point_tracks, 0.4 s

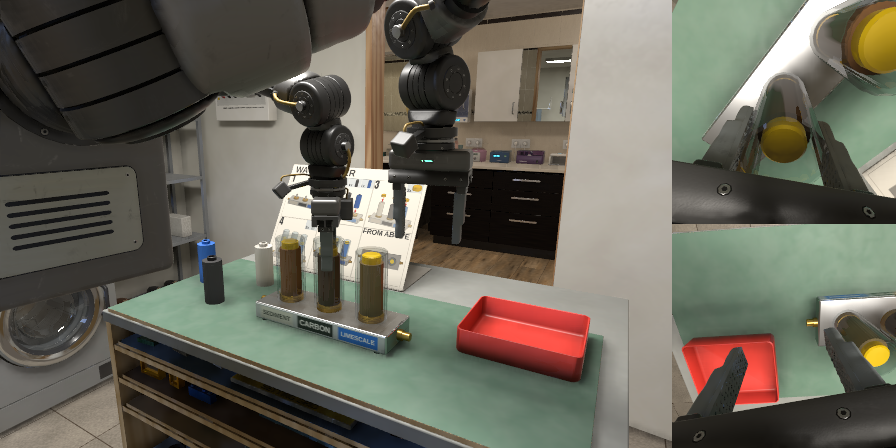R 135 12 666, 1 97 24, -92 -9 37, 72. L -13 65 842, 1 97 23, 9 -23 97, 56. Base. Camera 402, -1 -97 -23
0: (430.2, 148.6, 0.637)
1: (458.7, 233.9, 0.649)
2: (396.2, 228.1, 0.683)
10: (326.9, 194.0, 0.814)
11: (330.0, 251.7, 0.878)
12: (325.7, 264.1, 0.805)
base: (0.000, 0.000, 0.000)

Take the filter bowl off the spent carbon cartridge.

0: (429.7, 148.4, 0.636)
1: (458.3, 233.8, 0.648)
2: (395.8, 228.0, 0.682)
10: (326.4, 191.7, 0.813)
11: (320.7, 250.8, 0.870)
12: (334.7, 260.5, 0.811)
